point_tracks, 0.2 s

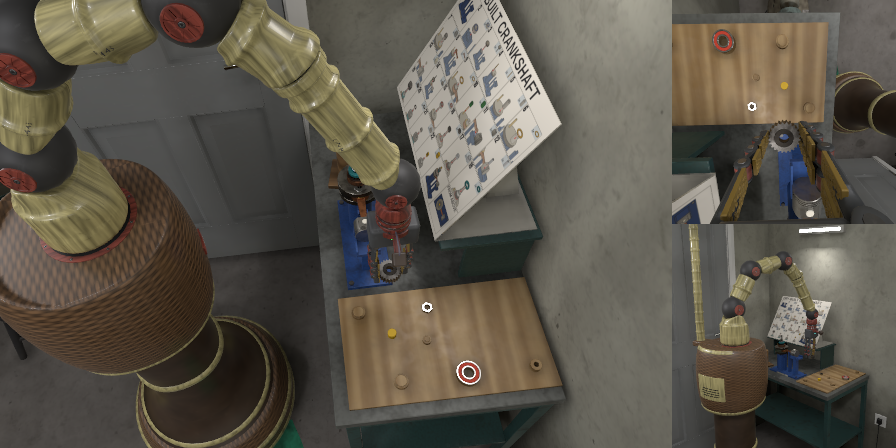R 113 91 1055, 5 57 82, -99 13 -2, 47. Base. Camera 1096, -7 -57 -82
0: (391.0, 235.1, 0.957)
1: (404.7, 264.5, 1.056)
2: (373.0, 268.6, 1.054)
base: (0.000, 0.000, 0.000)

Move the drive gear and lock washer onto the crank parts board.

0: (395.8, 253.0, 0.998)
1: (407.8, 280.0, 1.096)
2: (379.8, 283.7, 1.095)
